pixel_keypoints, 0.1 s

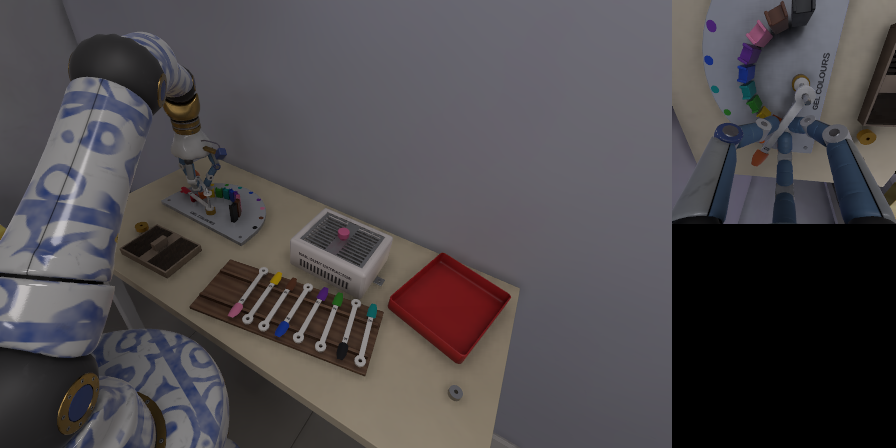R -348 -105 857, -7 74 67, -83 32 -45, 11, tips 0 -15 146, 11 8 146, -10 7 147. Base. Camera 1323, 9 -77 -64

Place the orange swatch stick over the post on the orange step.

R355389518370447514361451520t500503498i499498499m501498499 B500500500
